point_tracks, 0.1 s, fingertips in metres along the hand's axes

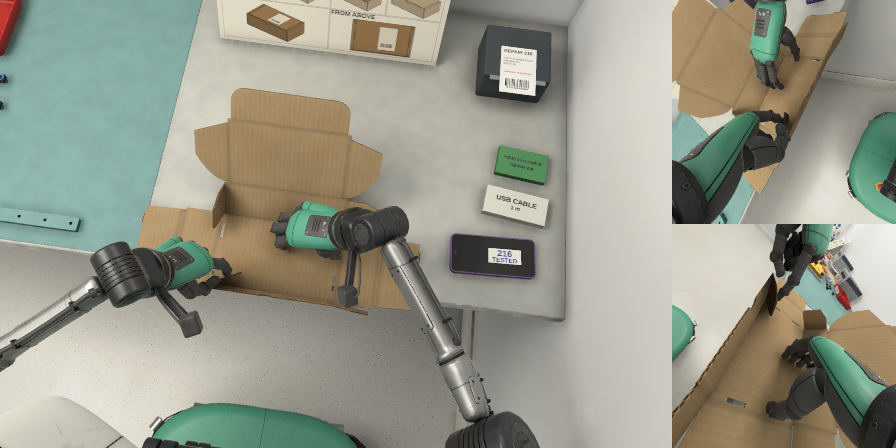R -46 42 1061, -1 26 97, -96 -26 6, 71, tips 14 4 124, 21 90 125, 4 89 125, -13 90 122, -27 91 109. L -225 108 978, -19 51 84, -61 60 -51, 0, tips 32 -78 95, 28 -111 121, 5 -40 64, -10 -37 59, -22 -38 54. Base. Camera 1829, 3 -34 -94
0: (305.9, 230.5, 0.945)
1: (333.8, 255.1, 1.059)
2: (282.5, 240.9, 1.064)
3 thumb: (0.014, 0.004, 0.124)
4 index: (0.021, 0.090, 0.125)
5 middle: (0.004, 0.089, 0.125)
6 ring: (-0.013, 0.090, 0.122)
7 little: (-0.027, 0.091, 0.109)
10: (191.0, 255.9, 0.877)
11: (186.5, 296.3, 0.973)
12: (195.8, 287.8, 0.983)
13 thumb: (0.032, -0.078, 0.095)
14 index: (0.028, -0.111, 0.121)
15 middle: (0.005, -0.040, 0.064)
16 ring: (-0.010, -0.037, 0.059)
17 little: (-0.022, -0.038, 0.054)
base: (0.000, 0.000, 0.000)

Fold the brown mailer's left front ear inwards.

0: (307.3, 233.2, 0.957)
1: (335.7, 257.5, 1.069)
2: (284.6, 244.1, 1.075)
3 thumb: (0.011, 0.003, 0.124)
4 index: (0.022, 0.089, 0.126)
5 middle: (0.004, 0.090, 0.126)
6 ring: (-0.013, 0.091, 0.122)
7 little: (-0.028, 0.092, 0.108)
10: (194.8, 267.9, 0.877)
11: (189.6, 307.8, 0.972)
12: (198.9, 299.3, 0.982)
13 thumb: (0.033, -0.079, 0.095)
14 index: (0.030, -0.111, 0.121)
